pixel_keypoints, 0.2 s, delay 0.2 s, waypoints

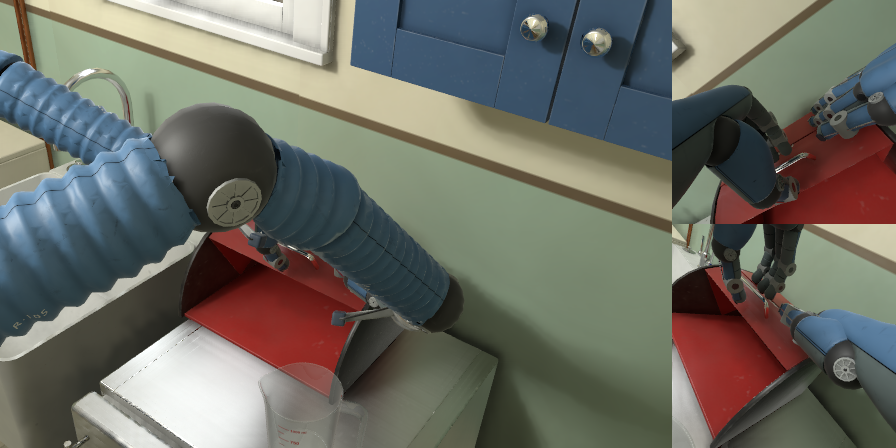R 56 181 1168, -15 67 73, -3 -74 68, 47, tips 92 165 118, 47 228 156, 8 248 158, -31 234 152. L -79 40 1210, 12 65 75, -55 67 -49, 40, tips 26 -40 198, 37 -106 200, 7 -106 200, -22 -107 194. Camera 1748, 7 -84 -54

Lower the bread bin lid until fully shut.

R544593507531681502528638501t500500500i500500497m499493509r501494508 L444466503449545506463520499t500491500i500508500m500508500r500508500
